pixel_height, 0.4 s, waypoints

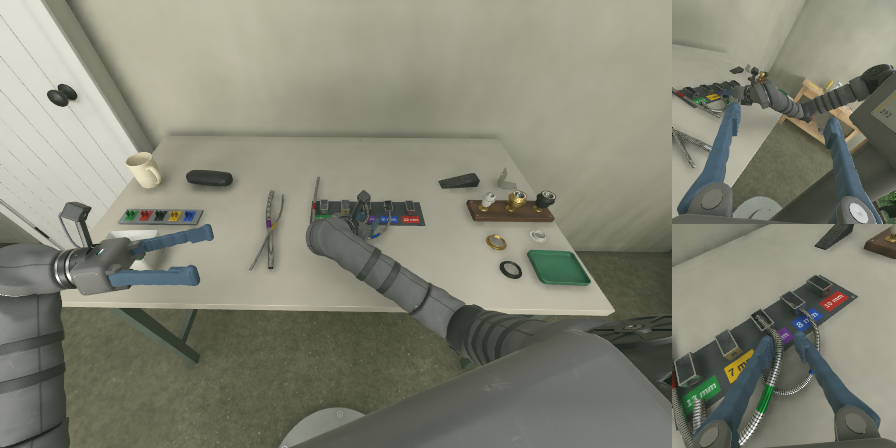R 93 598 534, 44 57 70, 85 -1 -53, 30. L -236 386 273, 97 7 23, 24 -37 -90, 124. Camera 624, 0 75 66, 100 0 0

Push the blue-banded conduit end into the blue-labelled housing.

R366215025500473501492
